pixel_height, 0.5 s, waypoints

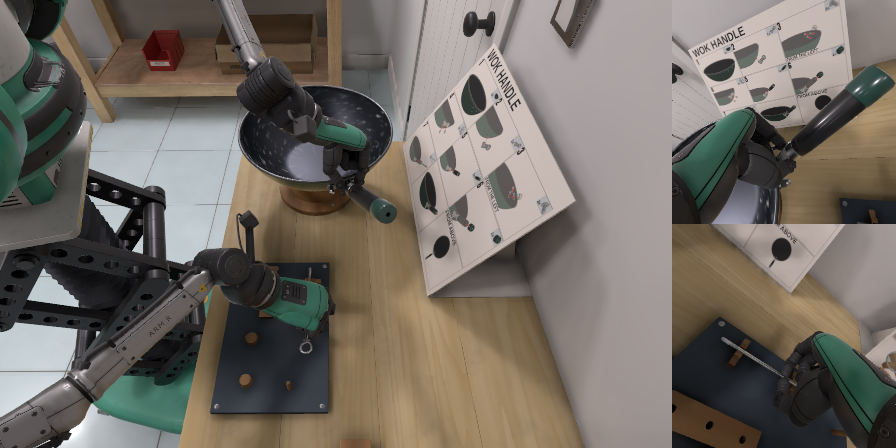R -53 641 300, 0 100 0, 100 0 0, 0, tips 18 37 105, 19 52 108, 7 44 66, -10 40 59, -21 40 53. L 20 493 476, 9 98 -19, -92 1 -39, 0, tips 16 -36 123, 17 -55 125, 7 -45 63, -11 -43 56, -22 -42 51. Base. Camera 646, -1 78 62, 100 1 0

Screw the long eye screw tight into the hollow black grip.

R310315038498495492501t501506497i501494496m500501497r500501499l500500499 L349185155499500500500t505465481i507531482m500500500r500500500l500500500 B500501500
